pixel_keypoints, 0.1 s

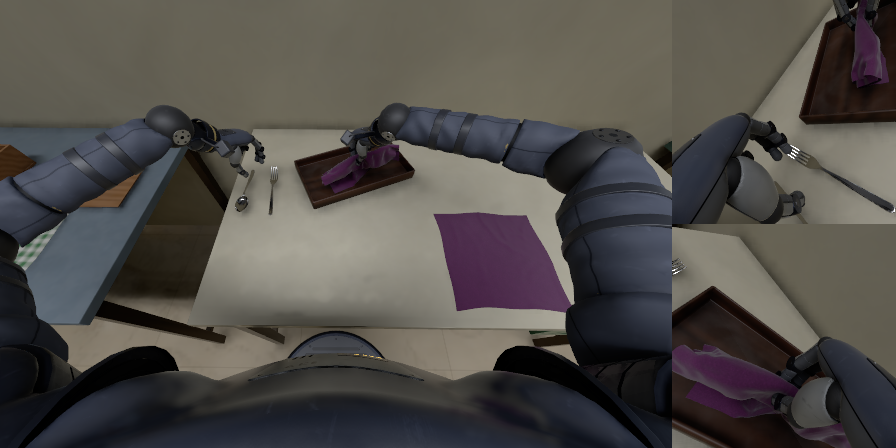R 67 -193 686, -2 51 86, -38 -80 47, 0, tips 16 43 123, 24 54 126, 5 53 124, -10 43 56, -22 42 51. L -234 -162 624, 4 47 88, -49 78 -40, 44, tips 15 -18 124, 23 -76 125, 6 -76 125, -10 -40 66, -22 -39 59. Base. Head 0 57. Camera 1402, 0 -54 -84

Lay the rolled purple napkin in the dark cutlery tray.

R526359521522413516519407516t502521490i497487494m500490494r500500500l500500500 L397358500409422503422402498t500500500i500500500m500500500r500500500l500500500
